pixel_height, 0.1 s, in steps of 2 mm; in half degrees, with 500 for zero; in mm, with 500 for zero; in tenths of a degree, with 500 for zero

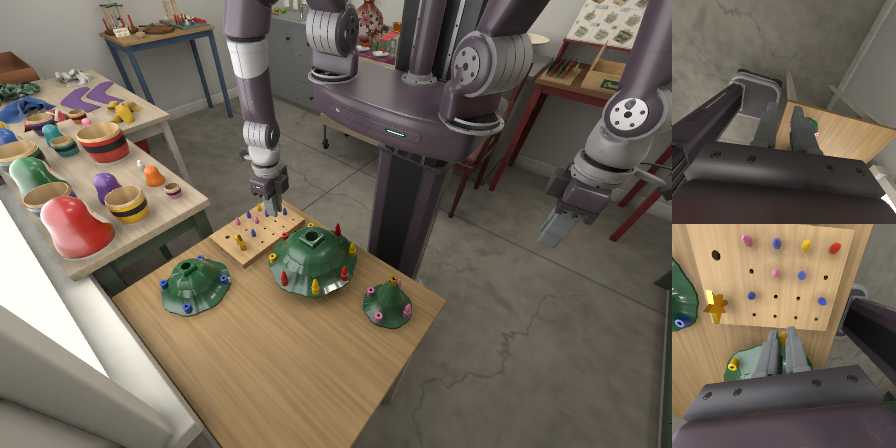R -160 544 606, -1 100 0, 43 1 90, 12. L 382 378 364, -1 100 1, -57 0 -82, 22. Base. Camera 1429, 1 70 71, 100 -1 0

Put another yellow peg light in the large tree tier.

R288208447500520499497 L550233525 B500500500
